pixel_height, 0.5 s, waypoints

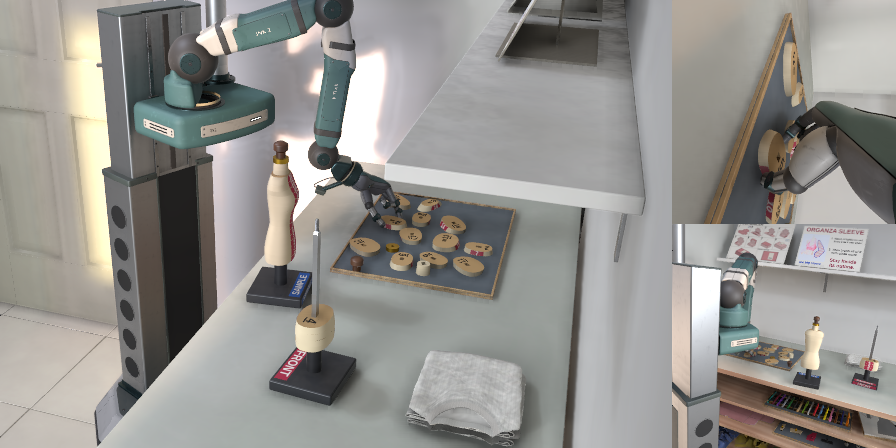R 163 838 1860, 48 73 -49, 73 -1 69, 33, tips 15 13 124, 16 77 125, 6 44 69. Base. Camera 861, 1 42 91, 100 -3 0

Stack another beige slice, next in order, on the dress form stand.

R390212039505504505485t502504500i500496500m500500501 B500500500
